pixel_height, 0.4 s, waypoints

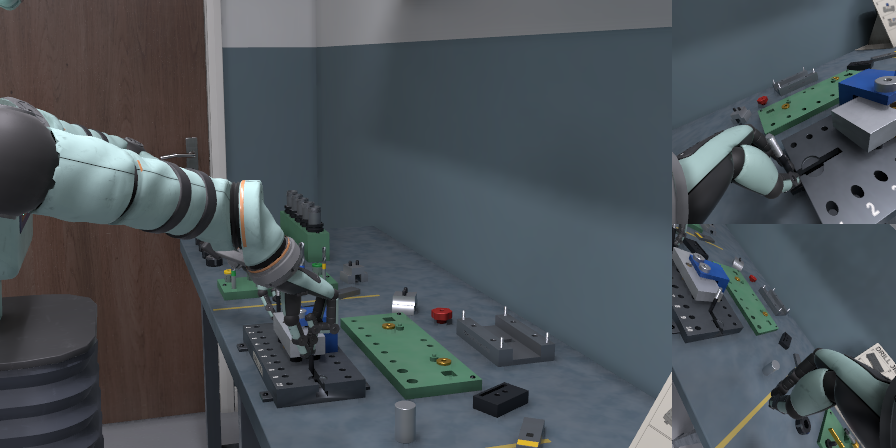R -33 345 940, 0 100 0, 86 0 51, 0, tips 12 32 105, 16 41 105, 6 37 60. L -106 457 1420, 11 90 -41, -96 -1 -29, 0, tips 13 -30 104, 14 -46 105, 6 -37 56. Base. Camera 500, 0 20 98, 100 1 0

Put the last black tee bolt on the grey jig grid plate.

Rt500503499i500501500m500500501 L278312044498499500500t501495499i501504499m500500500 B500500500
